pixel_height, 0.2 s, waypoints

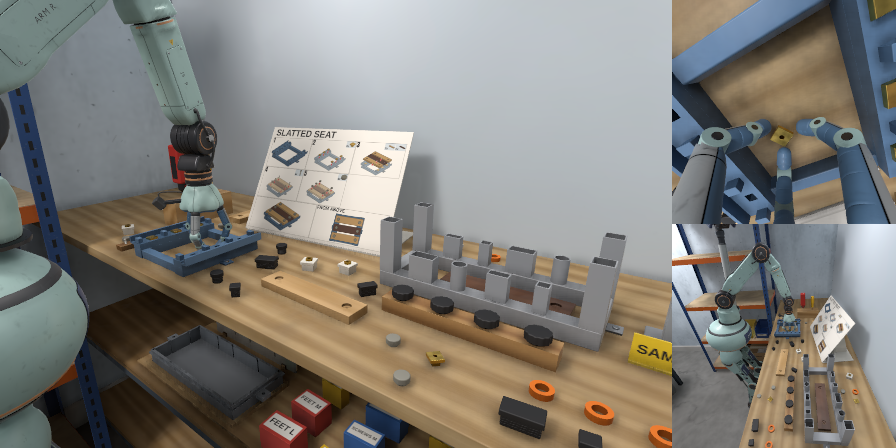R -311 338 906, 0 100 0, 9 0 100, 34, tips 0 -25 147, 22 12 146, -22 13 147. Base. Camera 354, 0 30 95, 100 2 0

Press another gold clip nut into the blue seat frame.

R206244016500500500493t500506500i495497500m505497500
